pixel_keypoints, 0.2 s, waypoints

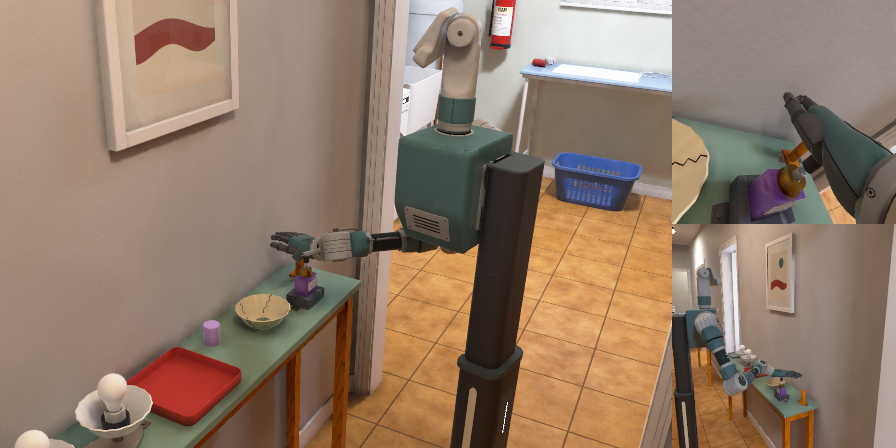R -125 119 1972, -32 68 66, -52 -71 48, 30, tips 56 104 74, 27 143 97, 4 154 102, -18 145 97, -40 123 85. Base. Camera 1787, 4 -92 -40

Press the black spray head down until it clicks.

R467530504459582505449562504t500500500i500500500m500499500r500500500
